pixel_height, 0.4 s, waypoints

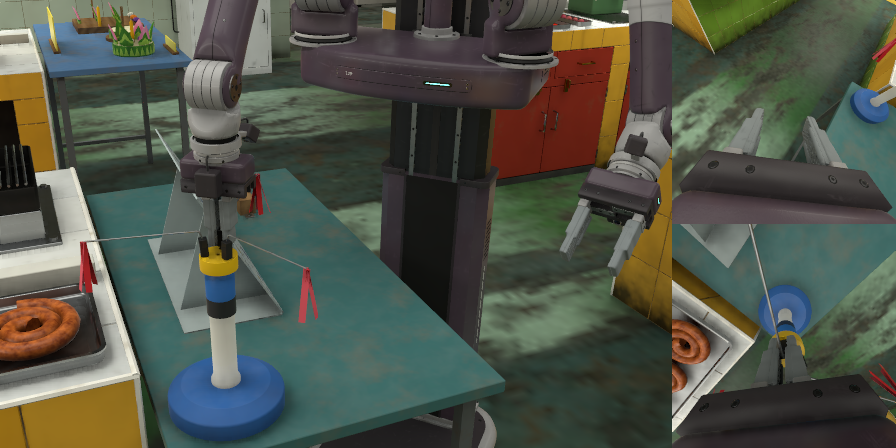R -162 476 989, 0 100 1, 97 0 -24, 11. L 348 458 896, -49 65 -59, -77 -1 63, 56. Base. Camera 766, 0 42 91, 100 -1 0

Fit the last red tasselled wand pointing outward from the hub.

R222237285500499500489 L590256308500500500500 B501500500
